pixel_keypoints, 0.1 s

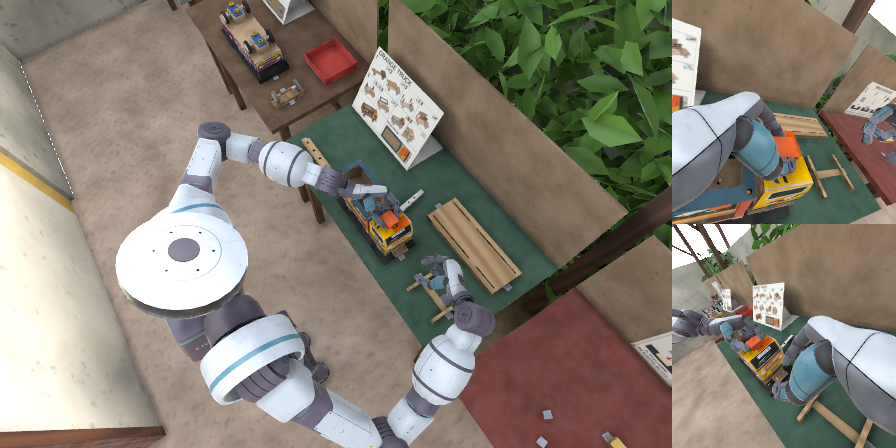R 280 147 1376, -62 -3 78, 45 -83 33, 20, tips 21 29 153, 23 86 155, 9 54 93. L 186 -19 1506, 49 84 24, -83 53 -16, 22, tips 23 -30 153, 22 -88 155, 9 -56 78. Base. Camera 1574, -9 -41 -91

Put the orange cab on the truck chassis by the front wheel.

R617573500t501500501i500500500m500500500 L536447501549494502554488500t502477494i503523494m500501501 B500500500
